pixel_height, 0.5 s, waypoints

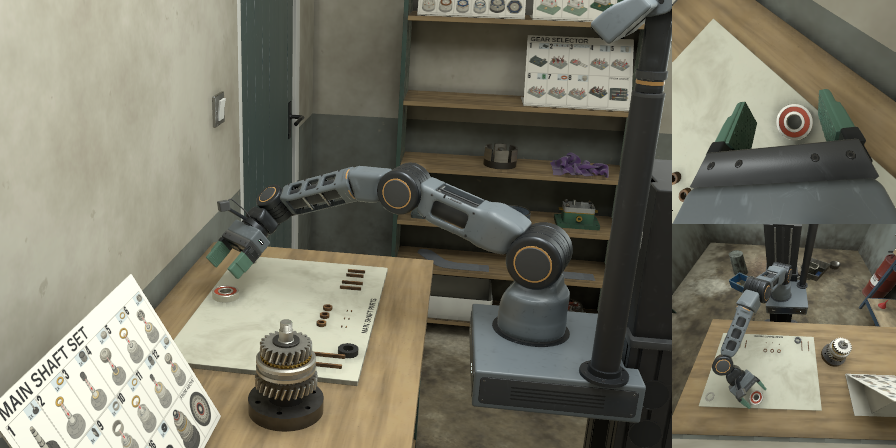R -239 696 1655, -58 62 -53, -66 1 75, 78. Base. Camera 793, 1 34 94, 100 -2 0

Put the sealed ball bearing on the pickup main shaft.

R223287037500501501500 B500500500
